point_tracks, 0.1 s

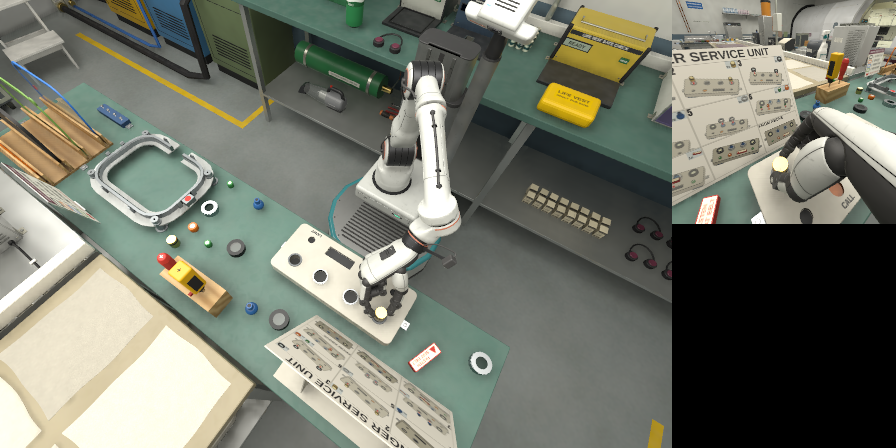R 118 225 829, 4 89 46, -100 7 -5, 13, tips 21 43 176, 21 91 177, 9 64 89, -14 61 80, -31 60 72. Base. Camera 926, 1 -49 -87
0: (381.6, 271.8, 0.774)
1: (386.7, 308.9, 0.830)
2: (374.0, 310.0, 0.828)
3: (0.021, 0.043, 0.176)
4: (0.021, 0.091, 0.177)
5: (0.009, 0.064, 0.089)
6: (-0.014, 0.061, 0.080)
7: (-0.031, 0.060, 0.072)
base: (0.000, 0.000, 0.000)

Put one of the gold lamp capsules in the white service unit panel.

0: (381.4, 272.7, 0.778)
1: (383.9, 309.7, 0.834)
2: (376.3, 310.4, 0.833)
3: (0.023, 0.053, 0.173)
4: (0.023, 0.081, 0.175)
6: (-0.014, 0.060, 0.080)
